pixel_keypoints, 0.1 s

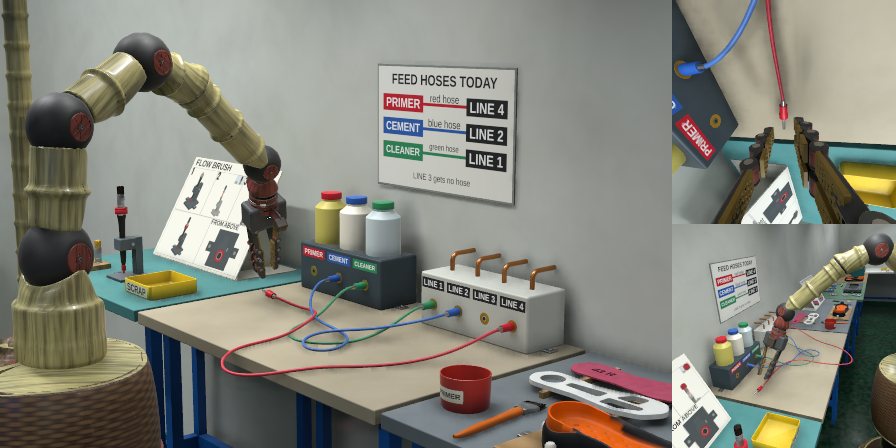R -160 91 2483, 0 80 61, -84 33 -43, 28. Base. Camera 617, -1 -98 -18

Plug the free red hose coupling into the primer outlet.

R436505511443569506425576505 B500500500
